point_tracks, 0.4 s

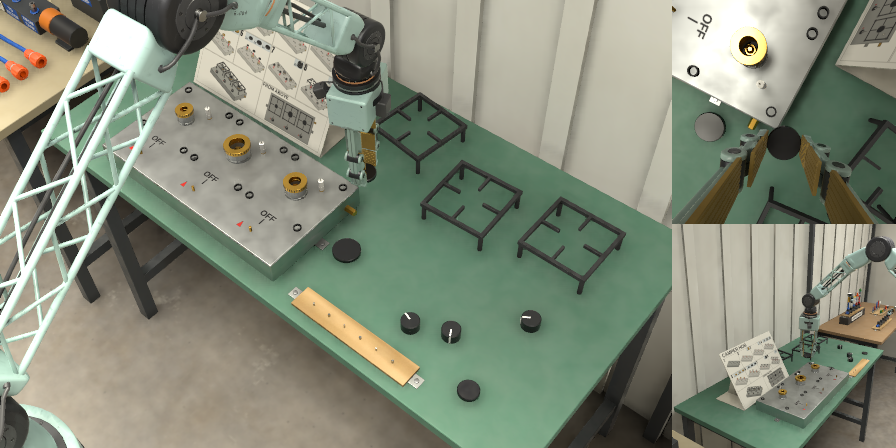R 58 -120 1801, 8 62 78, 37 -75 55, 49. Camera 1435, -6 -63 -78
0: (359.6, 123.6, 1.707)
1: (356.9, 176.7, 1.782)
2: (368.7, 153.2, 1.820)

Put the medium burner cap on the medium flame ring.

0: (314.2, 116.4, 1.681)
1: (313.5, 169.3, 1.757)
2: (324.6, 149.1, 1.791)
